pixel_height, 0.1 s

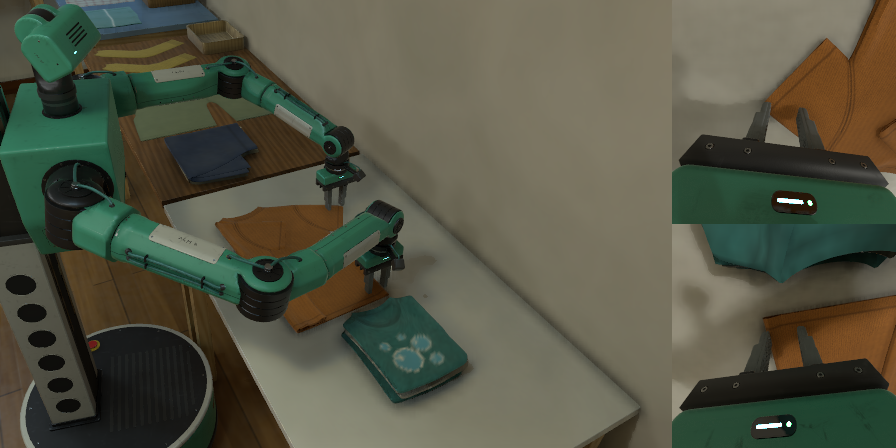R 143 1015 1063, 0 100 -1, -85 -1 -53, 36. L 39 1014 1405, 0 100 0, -84 0 -55, 36. Base. Camera 1045, 3 61 79, 100 -4 0

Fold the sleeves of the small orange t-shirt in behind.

R375285027500500500500 L334203028
